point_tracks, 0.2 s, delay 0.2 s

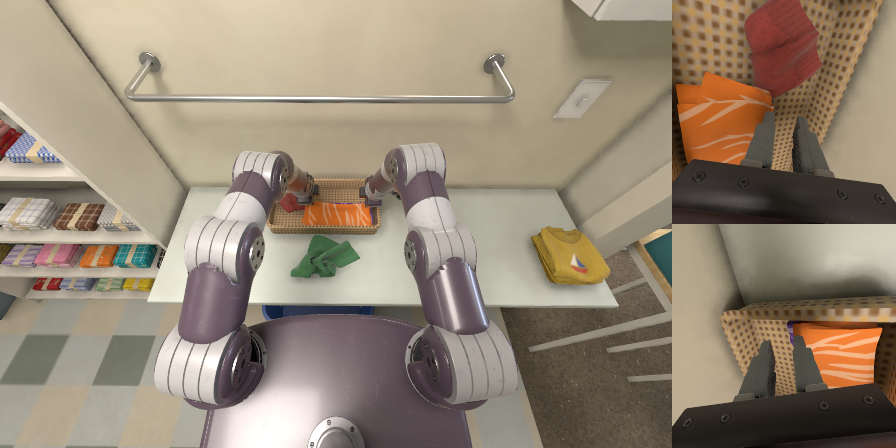R 120 -97 1004, -6 9 99, 0 100 -9, 24. L -95 -105 1003, 7 8 99, 0 -100 8, 24. Base. Head 0 57. Camera 874, 0 -54 -84
0: (373.7, 190.1, 0.885)
1: (367.3, 191.0, 1.006)
2: (367.4, 202.8, 1.002)
10: (303.0, 187.9, 0.884)
11: (309.2, 188.7, 1.005)
12: (309.1, 200.4, 1.001)
base: (0.000, 0.000, 0.000)
head: (0.002, 1.001)

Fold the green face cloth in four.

0: (373.5, 189.3, 0.875)
1: (367.6, 191.2, 0.996)
2: (367.2, 203.1, 0.991)
10: (302.8, 187.7, 0.875)
11: (309.0, 189.2, 0.997)
12: (308.8, 201.0, 0.992)
